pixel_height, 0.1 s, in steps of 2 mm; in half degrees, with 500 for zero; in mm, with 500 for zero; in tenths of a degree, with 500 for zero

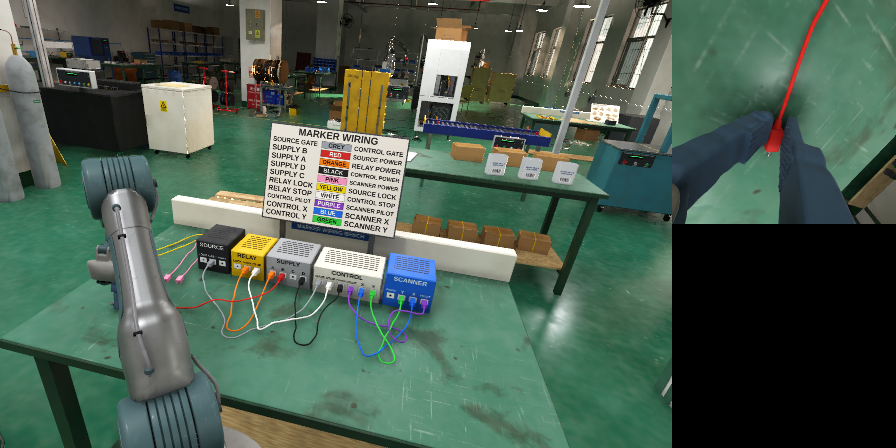R -535 668 838, 3 96 -28, 13 -28 -95, 14. Base. Camera 1481, 3 41 91, 100 -8 0

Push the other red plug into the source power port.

R120300412500500500486 B500500500
